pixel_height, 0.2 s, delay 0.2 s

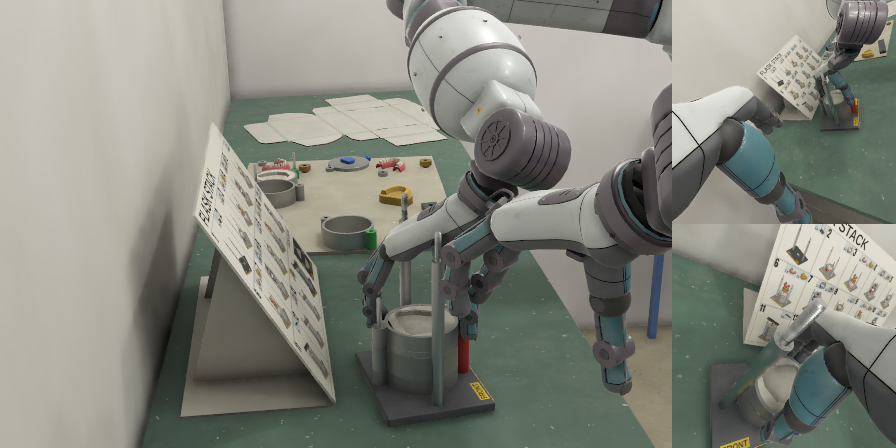R 86 524 1017, 1 100 1, -92 0 39, 100, tips 21 -3 153, 30 118 155, 5 118 154. L 154 358 669, -4 97 23, 69 19 -70, 119, tips 22 14 152, 30 -130 154, 6 -130 154. Base. Camera 620, -1 36 93, 100 4 0

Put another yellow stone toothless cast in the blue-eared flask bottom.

R420296126500500500499t500500500m500500500 B500500500
